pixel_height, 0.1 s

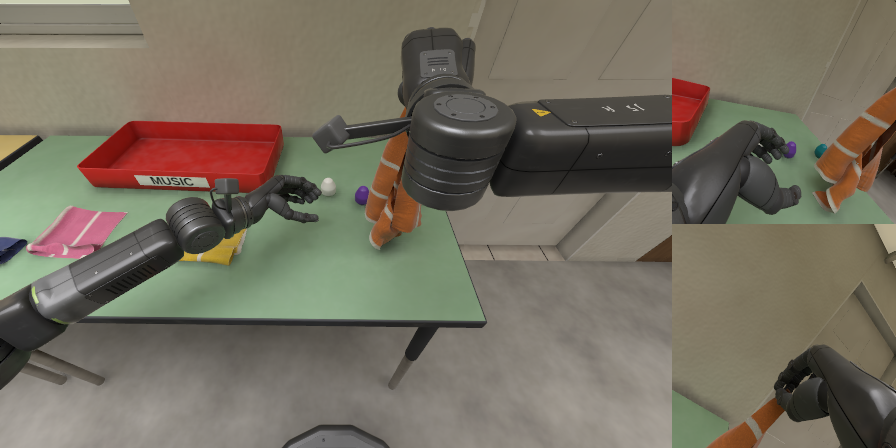R 108 157 404, 17 61 78, 0 -79 62, 0, tips 15 45 121, 21 54 124, 4 55 124, -12 52 122, -28 54 109. L -47 390 412, 88 47 7, -1 17 -99, 46, tips 15 -16 124, 21 -77 126, 4 -77 125, -13 -78 122, -28 -80 109. Base. Head 0 40. Camera 513, 0 74 68, 100 0 0

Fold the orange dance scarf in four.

R412078370505501499501t501505498i499496498m500498499r500500500l500500500 L313203125501501493505t500503500i500498500m500497500r500498500l500499500 B500500500
